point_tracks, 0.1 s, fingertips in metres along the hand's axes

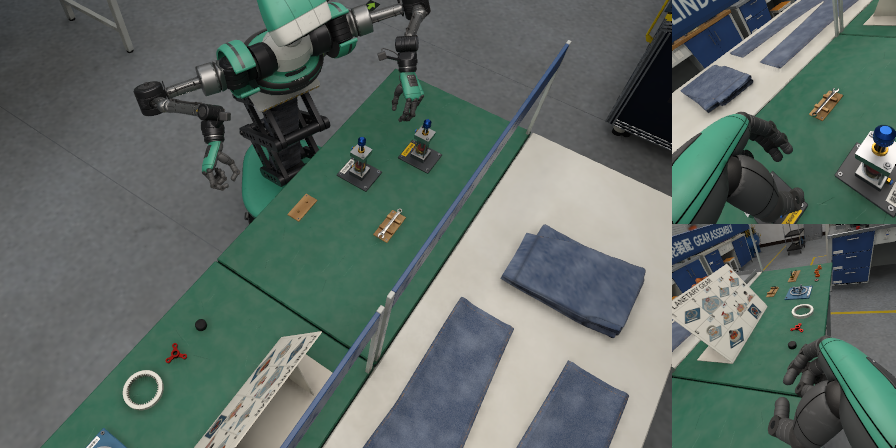R -309 -116 1625, 59 74 33, -60 67 -43, 7, tips 17 32 106, 18 63 108, 7 43 74, -10 40 66, -21 39 59. L 212 -375 1843, -26 64 72, -45 -74 49, 40, tips 15 -19 124, 24 -75 125, 6 -74 125, -9 -40 66, -22 -39 59. Base. Camera 1574, 2 -55 -84
0: (204.1, 152.6, 1.586)
1: (234.2, 181.2, 1.631)
2: (228.1, 187.0, 1.620)
3 thumb: (0.017, 0.032, 0.106)
4 index: (0.018, 0.063, 0.108)
5 middle: (0.007, 0.043, 0.074)
6 ring: (-0.010, 0.040, 0.066)
7 little: (-0.021, 0.039, 0.059)
10: (410.8, 82.3, 1.756)
11: (393.5, 106.0, 1.858)
12: (402.5, 117.4, 1.828)
13 thumb: (0.015, -0.019, 0.124)
14 index: (0.024, -0.075, 0.125)
15 middle: (0.006, -0.074, 0.125)
16 ring: (-0.009, -0.040, 0.066)
17 little: (-0.022, -0.039, 0.059)
base: (0.000, 0.000, 0.000)

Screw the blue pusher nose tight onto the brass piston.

0: (204.2, 152.6, 1.586)
1: (234.3, 181.2, 1.631)
2: (228.1, 187.0, 1.619)
3 thumb: (0.017, 0.031, 0.106)
4 index: (0.017, 0.063, 0.108)
6 ring: (-0.010, 0.040, 0.065)
10: (419.2, 76.7, 1.769)
11: (399.8, 102.2, 1.863)
12: (411.0, 112.5, 1.836)
13 thumb: (0.016, -0.020, 0.124)
15 middle: (0.006, -0.074, 0.126)
16 ring: (-0.009, -0.040, 0.065)
17 little: (-0.021, -0.039, 0.058)
